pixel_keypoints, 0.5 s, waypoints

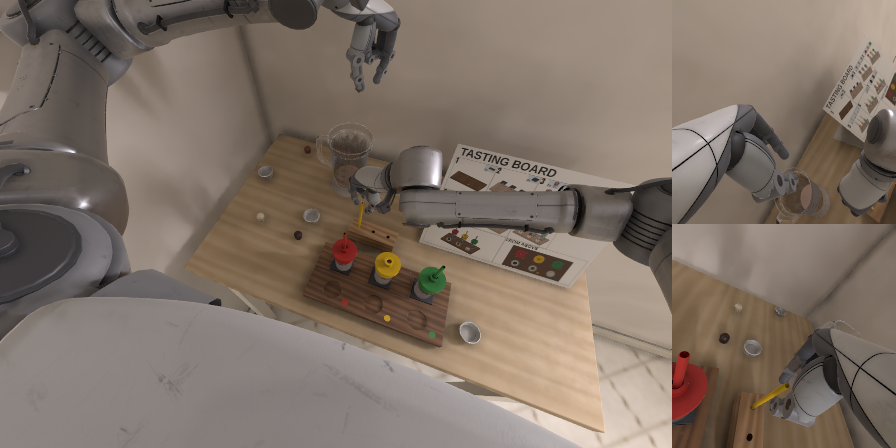R 69 -50 699, 0 52 85, -68 -62 39, 11, tips 15 31 134, 16 70 136, 7 47 80, -11 44 71. L 60 -261 479, 0 52 85, -78 54 -33, 12, tips 15 -31 134, 17 -71 135, 7 -47 80, -11 -44 71. Base. Head 21 58. Camera 725, 0 -52 -85

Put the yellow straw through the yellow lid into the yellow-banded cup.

R529424500528474503522467497t501508500i501488500m500500500r500500500 L541160499525289498539278502t500500500i500500500m500500500r500500500 B500500500 E499499
